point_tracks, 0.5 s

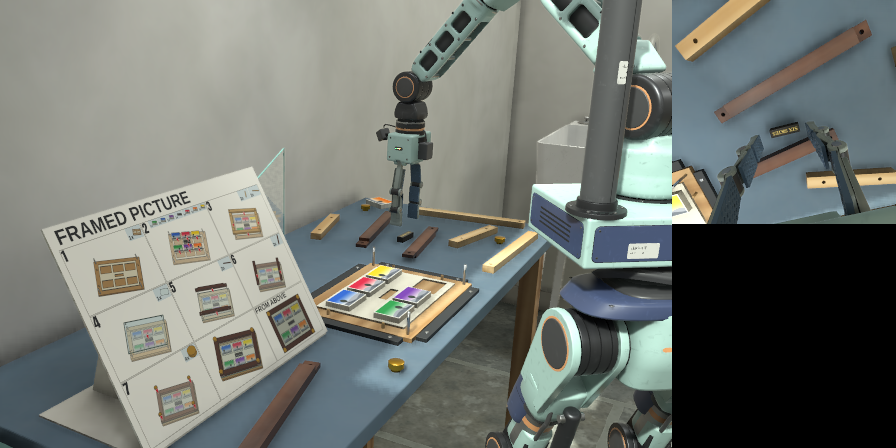R 155 -25 1659, -3 96 27, 55 -21 81, 69. Base. Camera 516, 2 -96 -29
0: (407.3, 159.2, 1.626)
1: (394.7, 216.1, 1.624)
2: (413.3, 208.1, 1.695)
base: (0.000, 0.000, 0.000)

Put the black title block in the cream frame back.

0: (408.2, 169.1, 1.632)
1: (395.6, 225.8, 1.629)
2: (414.2, 217.4, 1.701)
